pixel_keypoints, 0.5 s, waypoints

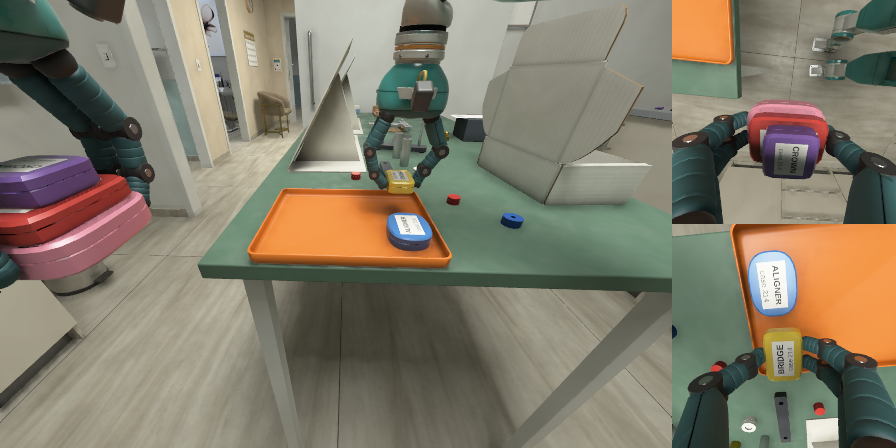R 98 -73 376, -1 85 53, -100 -5 6, 35, tips 0 -27 145, 12 25 146, -12 25 147. L -175 -4 160, 0 86 52, 1 52 -86, 73, tips 0 47 145, 12 -43 147, -12 -43 147. Base. Head 0 32. Camera 201, 0 -85 -52

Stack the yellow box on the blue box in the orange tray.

R582285414580433403554424452t500511497i500492498m500491498 L105121501167543551281452468t500488499i500509499m500509499 E500500
